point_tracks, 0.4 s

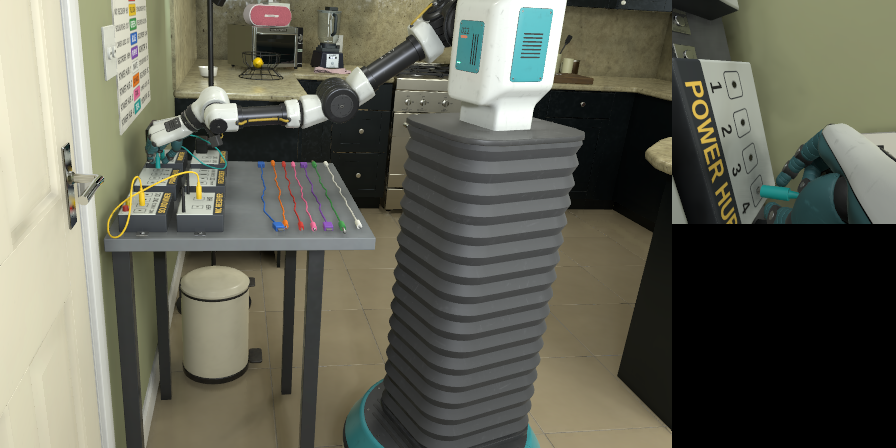R -468 -170 1605, -42 58 70, -83 8 -55, 8, tips 16 30 124, 15 63 126, 7 44 72, -10 40 64, -22 39 59. Base. Camera 1338, 6 -94 -34
0: (167.9, 127.6, 1.521)
1: (163.1, 158.7, 1.613)
2: (152.5, 158.9, 1.598)
3: (0.016, 0.030, 0.124)
4: (0.015, 0.063, 0.126)
5: (0.007, 0.044, 0.072)
6: (-0.010, 0.040, 0.064)
7: (-0.022, 0.039, 0.059)
base: (0.000, 0.000, 0.000)

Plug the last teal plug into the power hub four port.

0: (167.3, 122.8, 1.515)
1: (162.2, 154.3, 1.606)
2: (152.0, 154.5, 1.591)
3: (0.015, 0.031, 0.124)
5: (0.006, 0.044, 0.074)
6: (-0.010, 0.040, 0.066)
7: (-0.021, 0.039, 0.059)
